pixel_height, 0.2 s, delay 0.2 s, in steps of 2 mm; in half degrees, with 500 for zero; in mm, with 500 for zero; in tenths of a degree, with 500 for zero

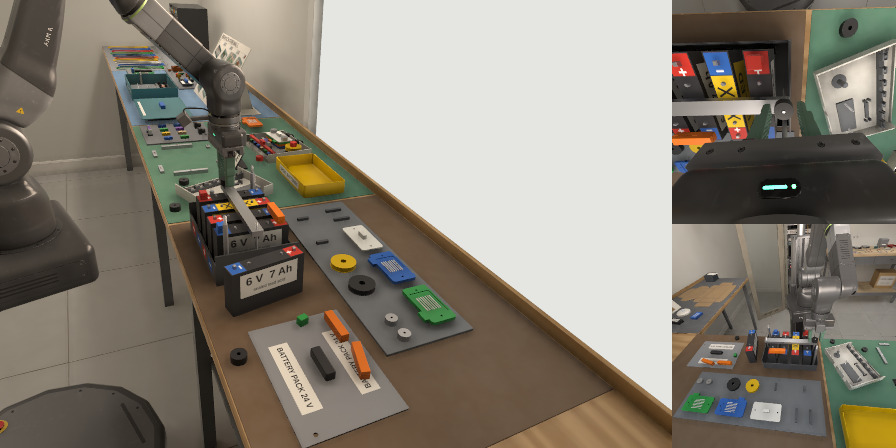R -221 456 1025, 0 100 0, -50 0 87, 37. Base. Camera 1433, 4 48 88, 100 -8 0

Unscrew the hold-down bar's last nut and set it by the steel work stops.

R225177488500612500500
